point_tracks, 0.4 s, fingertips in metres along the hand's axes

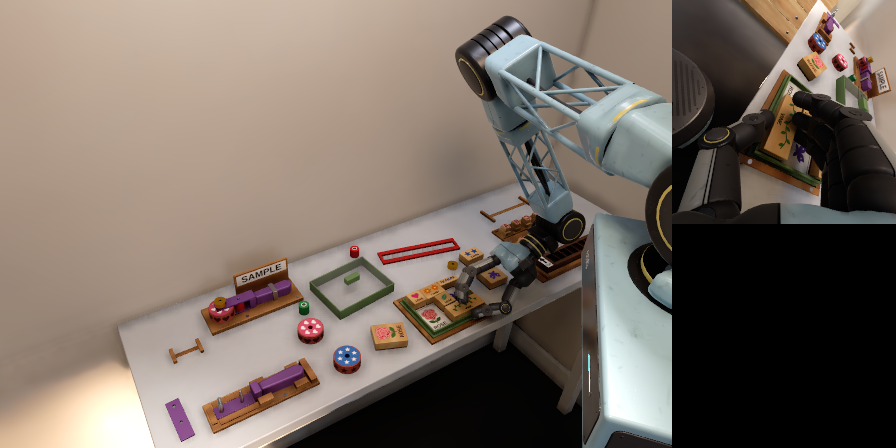R 317 183 1224, -74 67 2, -66 -73 16, 23, tips 0 -25 176, 30 19 177, 0 21 177, -30 25 179. Base. Camera 915, 0 -81 -59
0: (508.8, 266.7, 1.222)
1: (477.0, 308.1, 1.221)
2: (464.2, 294.4, 1.227)
3 thumb: (0.000, -0.025, 0.176)
4 index: (0.030, 0.019, 0.177)
5 middle: (0.000, 0.021, 0.177)
6 ring: (-0.030, 0.025, 0.179)
base: (0.000, 0.000, 0.000)

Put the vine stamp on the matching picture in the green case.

0: (508.6, 266.9, 1.223)
1: (479.4, 311.0, 1.220)
2: (461.5, 291.7, 1.229)
3 thumb: (0.000, -0.035, 0.176)
4 index: (0.030, 0.028, 0.178)
5 middle: (0.000, 0.029, 0.178)
6 ring: (-0.030, 0.029, 0.179)
